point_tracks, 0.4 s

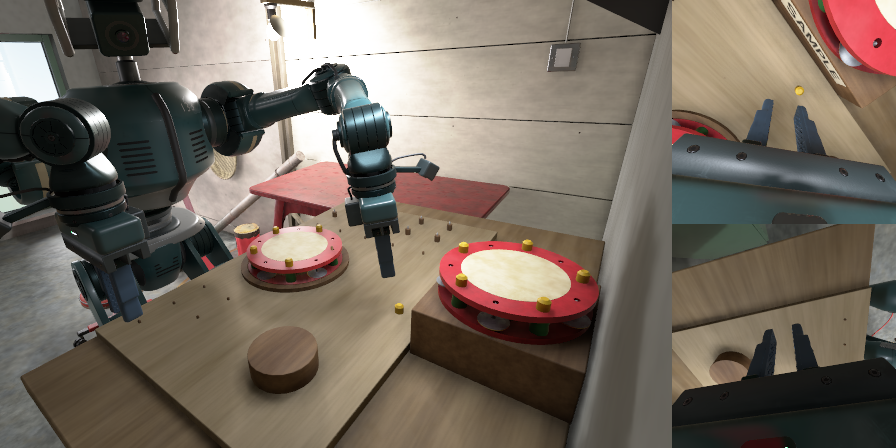R -258 99 449, 4 92 39, -80 -20 57, 22. L 78 61 573, 19 91 37, -1 38 -92, 28. Base. Camera 376, -5 -92 -40
0: (93.9, 213.0, 0.401)
1: (132.0, 310.0, 0.437)
2: (115.9, 298.7, 0.460)
10: (373.2, 190.0, 0.528)
11: (386.9, 270.0, 0.550)
12: (383.3, 255.3, 0.595)
base: (0.000, 0.000, 0.000)

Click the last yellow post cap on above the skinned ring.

0: (93.8, 213.0, 0.401)
1: (131.9, 310.0, 0.437)
2: (115.9, 298.7, 0.460)
10: (382.1, 195.6, 0.508)
11: (395.3, 279.0, 0.529)
12: (396.1, 262.8, 0.572)
